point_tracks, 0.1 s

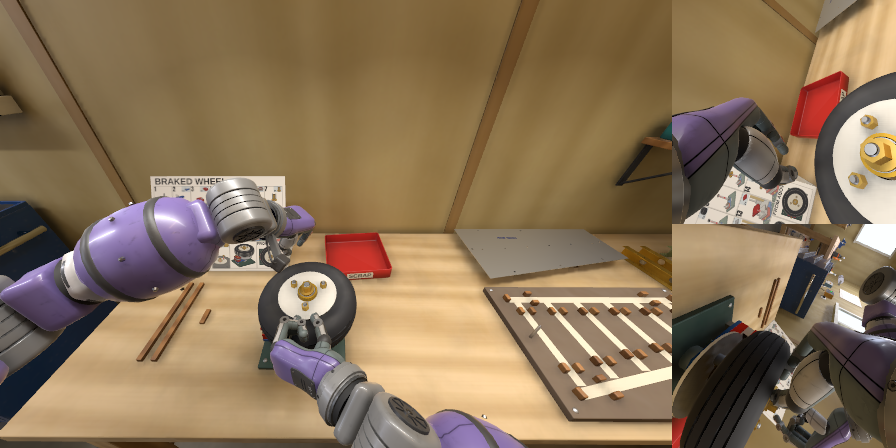R -56 173 399, -3 -35 94, -99 11 1, 7, tips 15 30 124, 15 61 125, 6 43 74, -10 40 66. L -94 51 508, -23 57 79, -65 51 -56, 9, tips 15 -30 125, 15 -64 125, 6 -44 74, -10 -40 66. Base. Head 0 34. Camera 1358, 0 -83 -56
0: (294.8, 390.4, 0.287)
1: (311.3, 319.2, 0.399)
2: (296.4, 320.8, 0.400)
3: (0.015, 0.030, 0.124)
4: (0.015, 0.061, 0.125)
5: (0.006, 0.043, 0.074)
6: (-0.010, 0.040, 0.066)
10: (298.9, 213.3, 0.414)
11: (288.7, 249.2, 0.500)
12: (298.3, 241.9, 0.516)
13: (0.015, -0.030, 0.125)
14: (0.015, -0.064, 0.125)
15: (0.006, -0.044, 0.074)
16: (-0.010, -0.040, 0.066)
base: (0.000, 0.000, 0.000)
head: (0.001, 0.600)

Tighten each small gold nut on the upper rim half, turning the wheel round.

0: (292.6, 390.5, 0.288)
1: (310.2, 319.4, 0.401)
2: (294.5, 321.2, 0.401)
4: (0.015, 0.065, 0.125)
5: (0.007, 0.043, 0.074)
10: (298.7, 213.0, 0.414)
11: (288.6, 248.9, 0.500)
12: (298.2, 241.6, 0.516)
13: (0.014, -0.029, 0.124)
